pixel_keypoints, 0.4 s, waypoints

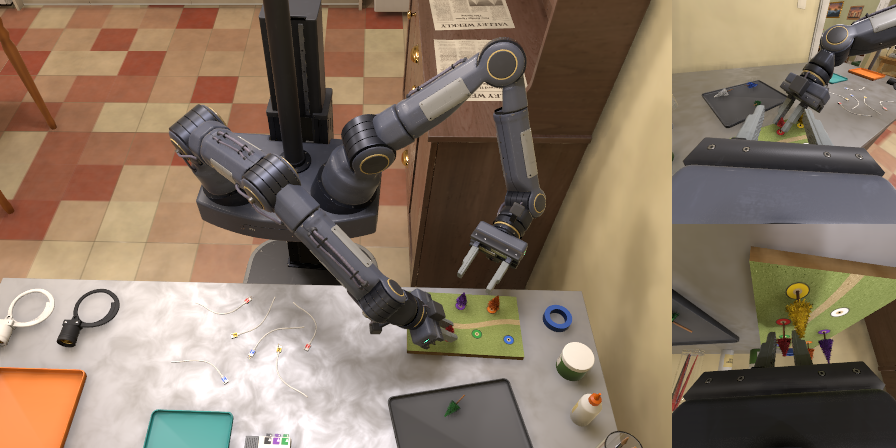R 244 231 1231, 69 38 61, -14 -76 64, 22. L 295 116 1198, -58 74 -35, -81 -45 38, 56. Camera 1962, -3 -62 -79

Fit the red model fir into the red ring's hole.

R576635502612668505608649499 L665517500
